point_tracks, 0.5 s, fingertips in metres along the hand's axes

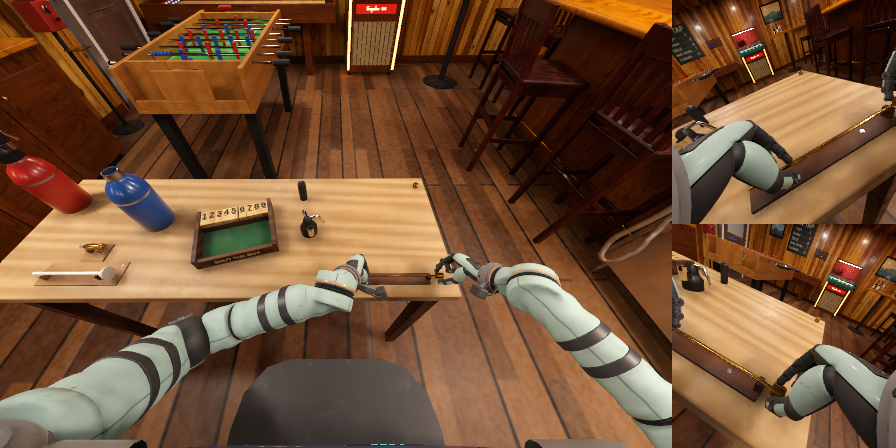R 275 135 592, -42 55 72, -1 -80 60, 10, tips 13 24 104, 13 55 106, 6 37 63. L 82 138 593, 42 54 73, 0 80 -60, 4, tips 13 -27 104, 13 -51 105, 5 -36 62. Base. Head 0 46. Camera 582, 0 -60 -80
0: (478.9, 253.4, 0.506)
1: (440.6, 279.3, 0.583)
2: (437.4, 268.9, 0.601)
3 thumb: (0.013, 0.024, 0.104)
4 index: (0.013, 0.055, 0.106)
5 middle: (0.006, 0.037, 0.063)
10: (348.8, 255.2, 0.506)
11: (366.4, 279.3, 0.586)
12: (365.6, 270.9, 0.600)
13 thumb: (0.013, -0.027, 0.104)
14 index: (0.013, -0.051, 0.105)
15 middle: (0.005, -0.036, 0.062)
base: (0.000, 0.000, 0.000)
head: (-0.001, 0.800)

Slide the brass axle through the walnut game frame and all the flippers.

0: (478.9, 253.4, 0.505)
1: (440.1, 277.6, 0.586)
2: (437.9, 270.5, 0.598)
3 thumb: (0.013, 0.030, 0.103)
4 index: (0.014, 0.045, 0.104)
5 middle: (0.006, 0.037, 0.061)
10: (348.9, 255.3, 0.506)
11: (366.4, 278.8, 0.587)
12: (365.7, 271.6, 0.599)
13 thumb: (0.013, -0.034, 0.104)
14 index: (0.014, -0.043, 0.106)
15 middle: (0.005, -0.037, 0.062)
head: (-0.003, 0.802)
